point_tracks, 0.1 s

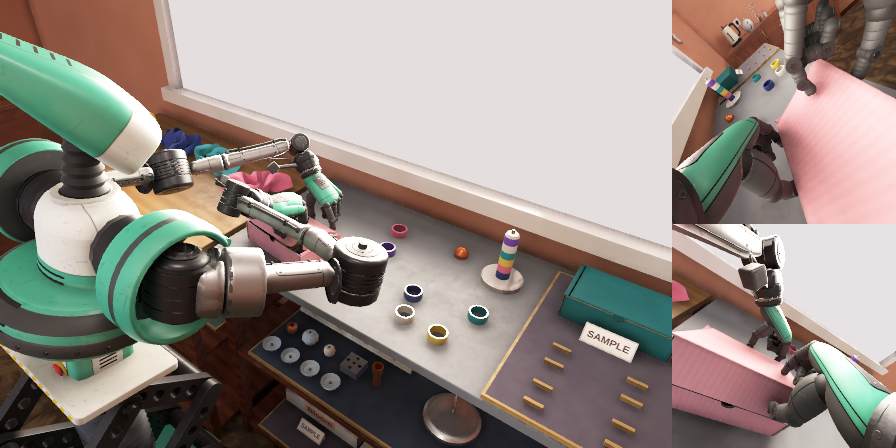R -103 5 1202, 20 65 74, 76 -58 30, 28, tips 15 14 124, 16 72 124, 6 43 71, -10 40 63, -22 39 57. L -37 4 1320, -1 85 52, -71 -37 60, 36, tips 15 -12 125, 15 -81 125, 6 -43 74, -10 -40 66, -21 -40 60. Base. Camera 1590, 0 -83 -56
0: (278.9, 190.8, 1.114)
1: (285.1, 230.8, 1.195)
2: (300.6, 219.2, 1.209)
3: (0.015, 0.014, 0.124)
4: (0.016, 0.072, 0.124)
5: (0.006, 0.043, 0.071)
6: (-0.010, 0.040, 0.063)
7: (-0.022, 0.039, 0.057)
10: (320.9, 184.4, 1.257)
11: (314.1, 220.6, 1.336)
12: (328.6, 228.4, 1.303)
13: (0.015, -0.012, 0.125)
14: (0.015, -0.081, 0.125)
15: (0.006, -0.043, 0.074)
16: (-0.010, -0.040, 0.066)
17: (-0.021, -0.040, 0.060)
base: (0.000, 0.000, 0.000)

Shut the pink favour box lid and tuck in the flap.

0: (275.6, 195.5, 1.115)
1: (289.1, 230.3, 1.203)
2: (298.2, 222.6, 1.209)
3: (0.015, 0.020, 0.124)
4: (0.016, 0.067, 0.124)
5: (0.006, 0.043, 0.069)
6: (-0.010, 0.041, 0.061)
7: (-0.021, 0.040, 0.056)
10: (320.9, 184.4, 1.257)
11: (314.2, 220.6, 1.336)
12: (328.6, 228.4, 1.303)
13: (0.015, -0.011, 0.125)
16: (-0.010, -0.041, 0.066)
17: (-0.021, -0.040, 0.059)
